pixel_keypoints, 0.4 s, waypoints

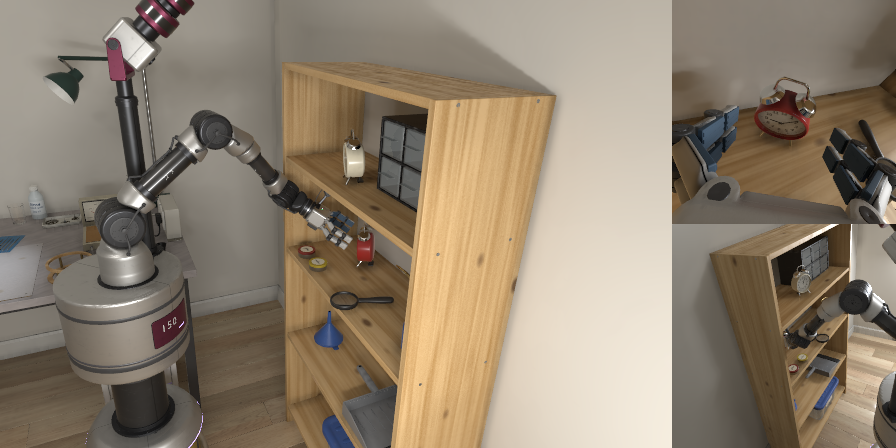R 47 39 1566, 83 54 16, -8 39 -92, 120. Camera 1616, 3 -92 -40

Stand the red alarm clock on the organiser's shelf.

R502505507532520507531547508
